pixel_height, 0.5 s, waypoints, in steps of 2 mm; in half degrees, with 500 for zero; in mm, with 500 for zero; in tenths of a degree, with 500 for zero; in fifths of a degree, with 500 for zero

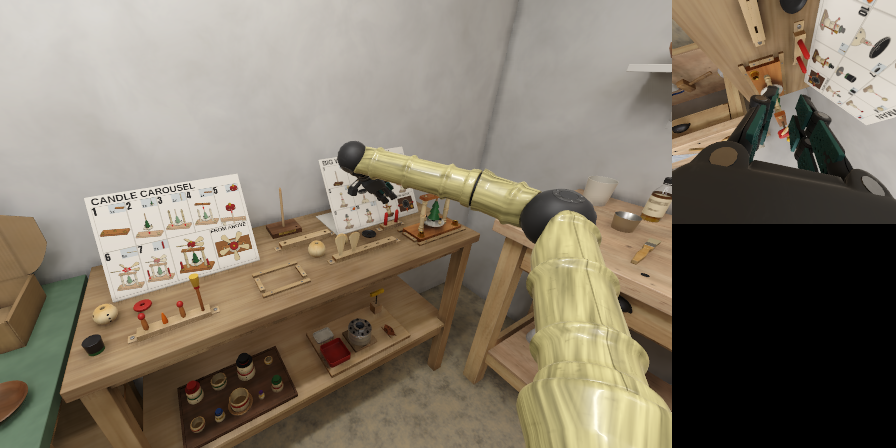R 169 384 924, 53 67 52, -19 -50 85, 26. Base. Head -31 28. Camera 1415, 0 48 88, 100 0 0

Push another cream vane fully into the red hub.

R369210489451469530500 B500500500 E500500
